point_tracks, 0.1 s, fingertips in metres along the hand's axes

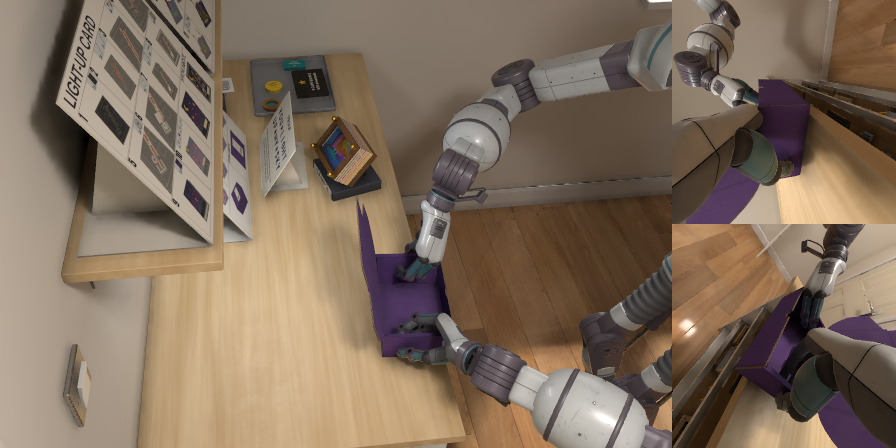R 166 94 1620, -46 48 75, -9 81 -58, 16, tips 19 38 151, 29 75 151, 6 75 151. L 146 260 1471, -81 29 52, -15 75 -65, 7, tips 24 -50 153, 30 -77 154, 6 -76 154. Base. Camera 2063, 1 -71 -71
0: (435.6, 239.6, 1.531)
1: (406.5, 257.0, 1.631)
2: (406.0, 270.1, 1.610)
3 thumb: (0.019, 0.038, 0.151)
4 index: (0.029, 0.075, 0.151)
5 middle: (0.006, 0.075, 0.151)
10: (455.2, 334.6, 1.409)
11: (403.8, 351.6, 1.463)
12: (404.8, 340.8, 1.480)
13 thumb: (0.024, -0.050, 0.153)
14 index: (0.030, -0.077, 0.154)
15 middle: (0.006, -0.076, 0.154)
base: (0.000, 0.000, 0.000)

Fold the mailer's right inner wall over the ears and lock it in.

0: (431.6, 240.3, 1.548)
1: (402.8, 263.4, 1.639)
2: (402.9, 270.6, 1.626)
3 thumb: (0.025, 0.065, 0.141)
4 index: (0.029, 0.065, 0.148)
5 middle: (0.006, 0.074, 0.151)
10: (455.7, 340.4, 1.425)
11: (404.6, 353.3, 1.483)
12: (405.5, 344.8, 1.495)
13 thumb: (0.022, -0.058, 0.150)
14 index: (0.030, -0.076, 0.153)
